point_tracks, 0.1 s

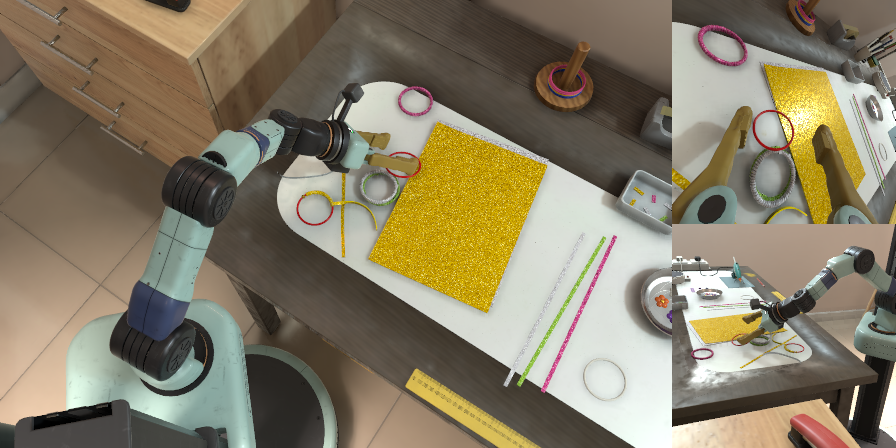R 100 -121 1036, 82 7 57, 44 56 -70, 76. Camera 954, -3 -40 -92
0: (336.1, 141.5, 0.968)
1: (379.4, 139.0, 1.070)
2: (408.3, 165.8, 1.003)

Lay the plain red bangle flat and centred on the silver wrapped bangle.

0: (343.3, 150.2, 0.958)
1: (378.5, 139.7, 1.067)
2: (414.1, 165.8, 1.007)
